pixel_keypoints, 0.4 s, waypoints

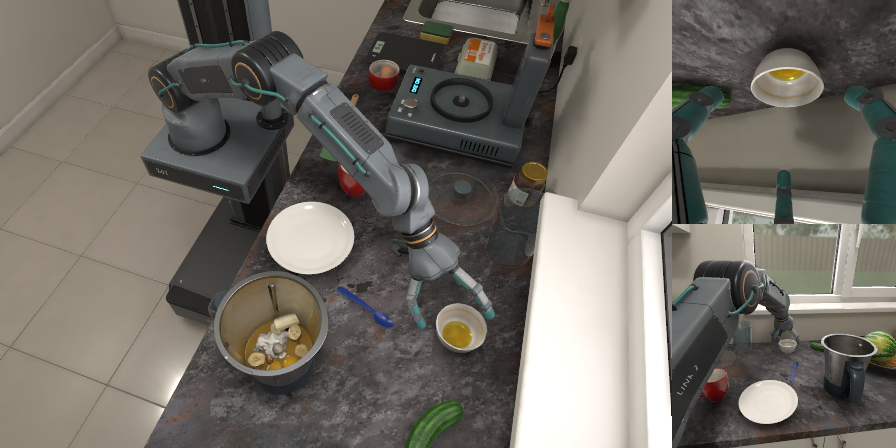R 219 146 877, 46 81 37, 88 -48 -4, 128, tips 0 -72 147, 62 36 147, -62 36 147. Camera 916, 0 -58 -81

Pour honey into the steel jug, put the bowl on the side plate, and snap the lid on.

R594547503583651503655592503t500500500i500500500m500500500
